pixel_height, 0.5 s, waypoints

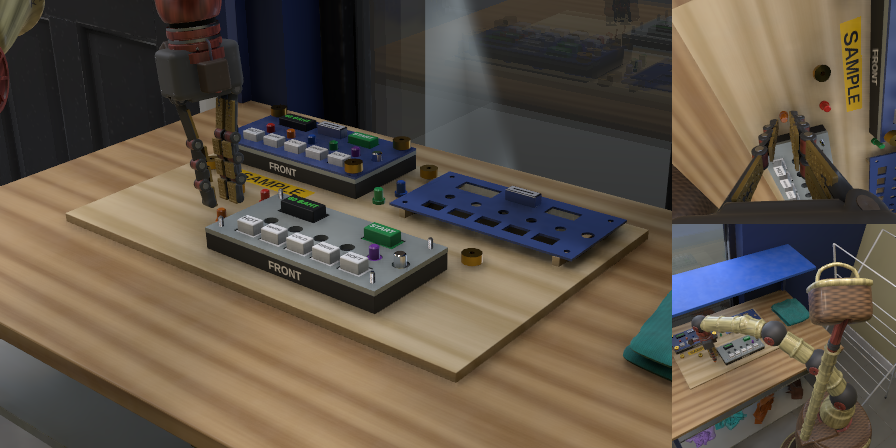R -164 529 1251, 9 99 -12, 83 -1 56, 18. Base. Camera 589, -1 42 91, 100 3 0

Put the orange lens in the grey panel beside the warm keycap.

R218190056513500510506 B500500500
